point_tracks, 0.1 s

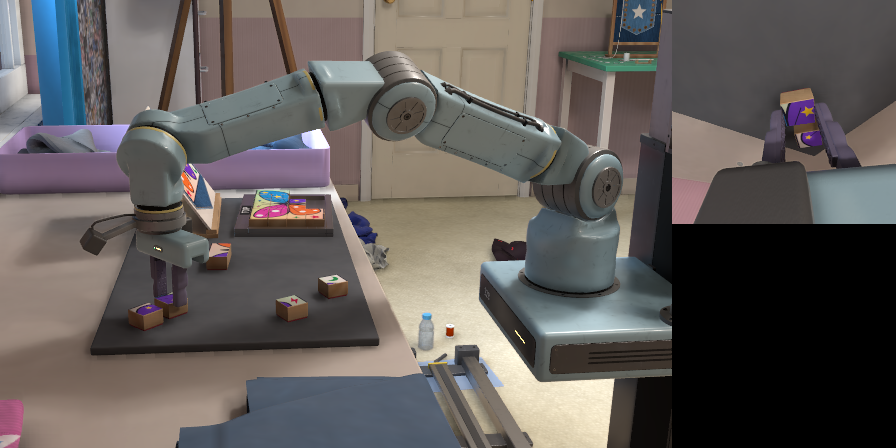R -233 88 1196, -1 95 30, 74 21 -64, 31. Camera 482, 1 -96 -30
0: (157.5, 202.8, 1.161)
1: (150.3, 283.7, 1.213)
2: (173.5, 293.4, 1.180)

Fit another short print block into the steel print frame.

0: (157.3, 198.6, 1.159)
1: (151.1, 280.2, 1.210)
2: (172.3, 289.0, 1.180)
